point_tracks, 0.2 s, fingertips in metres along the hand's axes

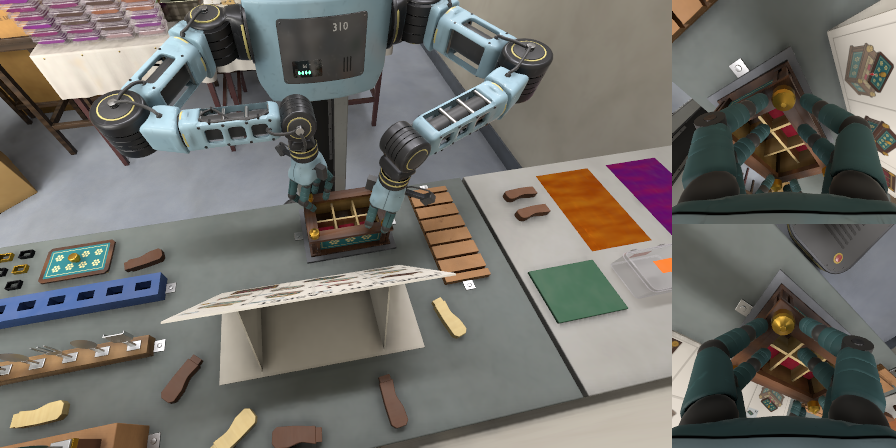R -55 -63 769, 8 62 78, 63 -64 44, 30, tips 18 -23 131, 19 23 131, -19 23 131, -19 -23 131. L 101 -14 733, -9 54 83, -32 78 -54, 30, tips 19 23 131, 19 -23 131, -19 -24 131, -19 23 131. Base. Camera 691, -1 -57 -82
0: (304.8, 158.7, 0.675)
1: (305.7, 203.3, 0.758)
2: (319.3, 190.9, 0.780)
3 thumb: (0.018, -0.023, 0.131)
4 index: (0.019, 0.023, 0.131)
5 middle: (-0.019, 0.023, 0.131)
6 ring: (-0.019, -0.023, 0.131)
10: (390.3, 183.7, 0.633)
11: (375.6, 225.7, 0.720)
12: (380.9, 209.0, 0.747)
13 thumb: (0.019, 0.023, 0.131)
14 index: (0.019, -0.023, 0.131)
15 middle: (-0.019, -0.024, 0.131)
16 ring: (-0.019, 0.023, 0.131)
base: (0.000, 0.000, 0.000)

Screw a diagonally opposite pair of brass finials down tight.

0: (305.4, 157.9, 0.677)
1: (313.1, 202.0, 0.761)
2: (315.4, 186.4, 0.789)
6 ring: (-0.019, -0.022, 0.131)
10: (390.6, 185.3, 0.631)
11: (382.6, 229.9, 0.714)
12: (374.7, 212.7, 0.741)
15 middle: (-0.019, -0.023, 0.131)
